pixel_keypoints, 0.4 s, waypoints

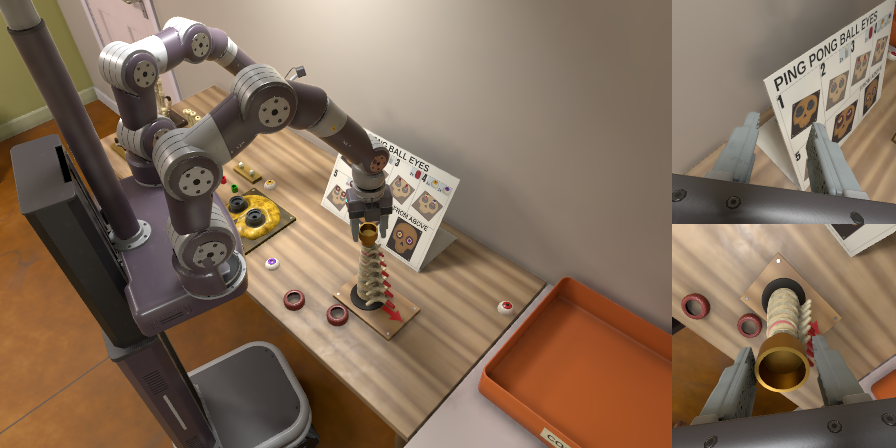R 76 19 1152, 4 71 71, 99 -13 7, 53. L -35 -302 1458, 83 46 31, -14 71 -69, 46. Base. Camera 1093, -5 -70 -71

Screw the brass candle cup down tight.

R532453500524526483539496516 L452310500485354499489335499 B500500500
